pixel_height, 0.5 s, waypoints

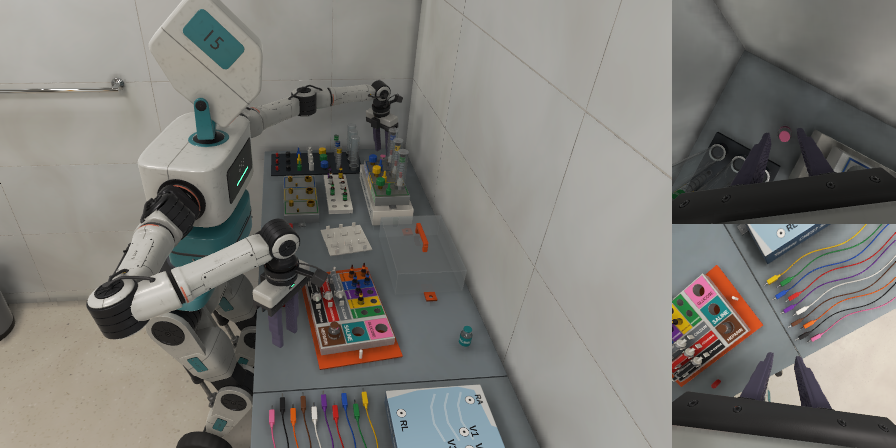R -94 825 750, 0 100 0, -54 0 -84, 39. L 208 906 1798, 13 98 12, 67 0 -75, 48. Base. Camera 994, 1 58 82, 100 -2 0

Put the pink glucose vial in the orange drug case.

L381159045
